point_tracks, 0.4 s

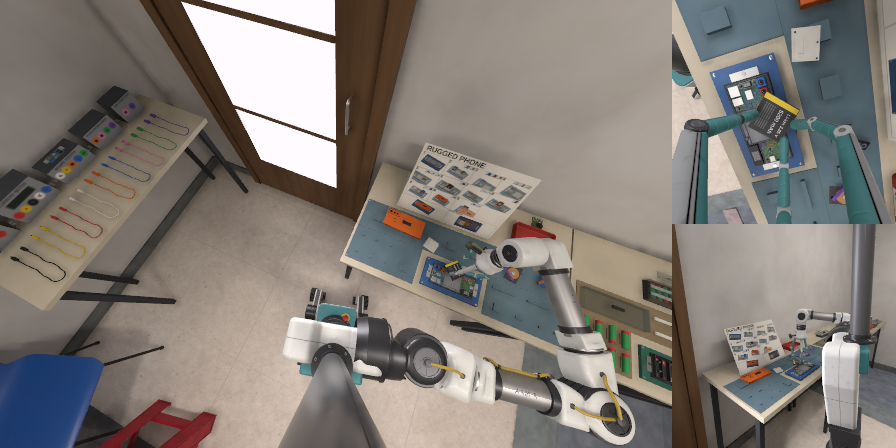R 496 178 877, -2 35 94, 94 -32 14, 44, tips 0 -50 200, 15 9 200, -15 9 200. Base. Camera 948, -1 -36 -93
0: (481.0, 262.8, 0.765)
1: (454.6, 271.3, 0.873)
2: (468.5, 265.6, 0.882)
3: (0.000, -0.050, 0.200)
4: (0.015, 0.009, 0.200)
5: (-0.015, 0.009, 0.200)
base: (0.000, 0.000, 0.000)

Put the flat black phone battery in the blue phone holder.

0: (479.0, 266.7, 0.761)
1: (457.8, 277.6, 0.865)
2: (462.8, 267.0, 0.880)
3: (0.000, -0.034, 0.199)
4: (0.014, 0.000, 0.198)
5: (-0.014, -0.001, 0.198)
